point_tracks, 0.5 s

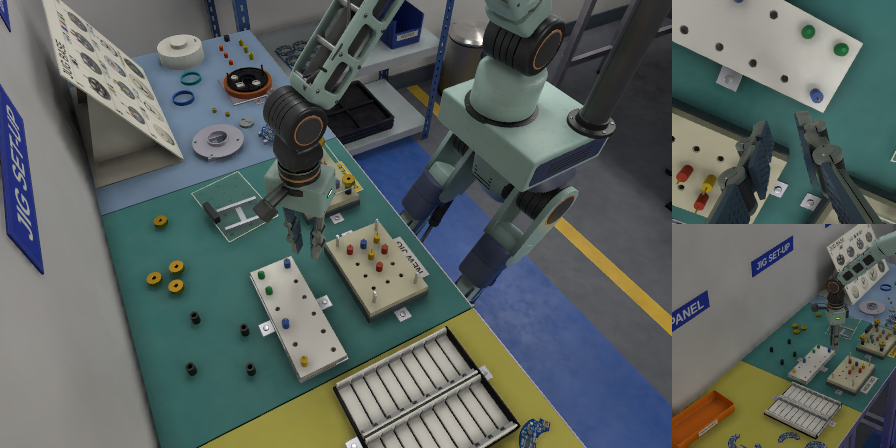R -54 38 833, 1 64 77, -93 -28 24, 25. Base. Camera 756, 0 -64 -77
0: (301.3, 198.5, 0.741)
1: (316.8, 247.4, 0.828)
2: (294.1, 240.3, 0.839)
base: (0.000, 0.000, 0.000)

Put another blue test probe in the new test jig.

0: (278.6, 205.3, 0.760)
1: (295.3, 253.0, 0.846)
2: (274.0, 244.8, 0.858)
